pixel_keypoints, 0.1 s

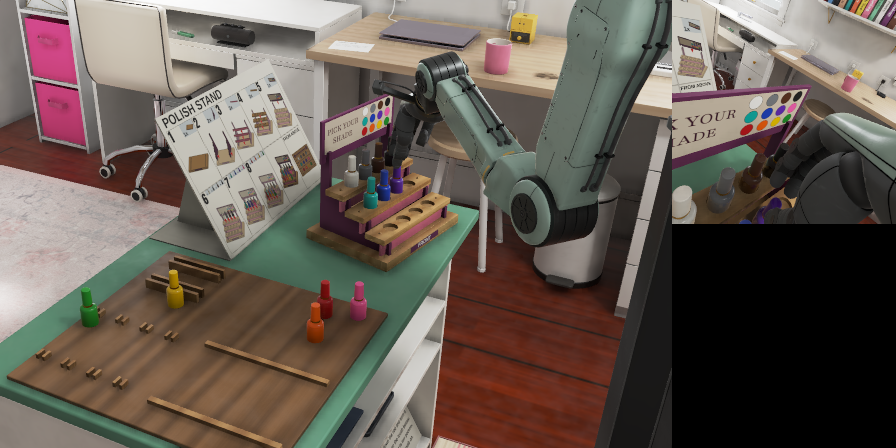R 124 -138 1565, -24 80 55, 16 -53 83, 22, tips 19 36 149, 31 77 150, 8 77 150, -13 48 79. Base. Camera 803, 2 -88 -48

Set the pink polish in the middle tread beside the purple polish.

R578317487558405486561389489t500500500i500500500m500500500r500500501 B500500500
